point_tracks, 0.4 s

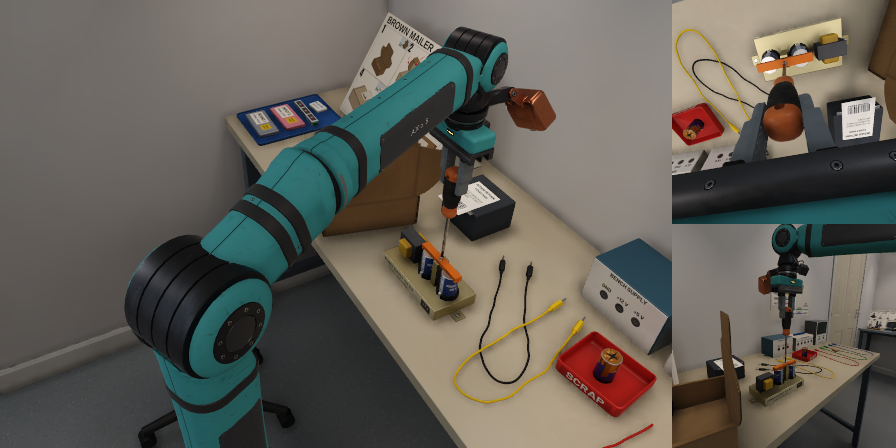R 204 -73 1044, 0 76 65, -47 -57 67, 31. Base. Camera 1703, 0 -76 -65
0: (462.6, 120.2, 0.966)
1: (462.3, 188.8, 1.026)
2: (444.3, 173.3, 1.061)
base: (0.000, 0.000, 0.000)

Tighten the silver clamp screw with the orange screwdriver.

0: (462.4, 120.0, 0.964)
1: (465.3, 180.9, 1.042)
2: (440.9, 180.0, 1.044)
